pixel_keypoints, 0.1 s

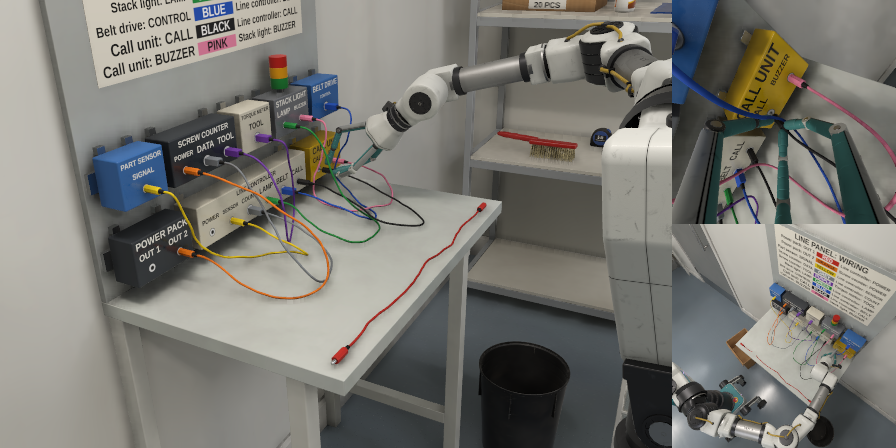R 0 -125 1552, -63 47 62, 59 80 0, 14, tips 0 -25 200, 7 3 197, -8 3 197. Base. Camera 584, -4 -91 -41

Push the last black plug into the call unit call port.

R532376501495412501500422501t500500500i489498496m512499496 B500500500
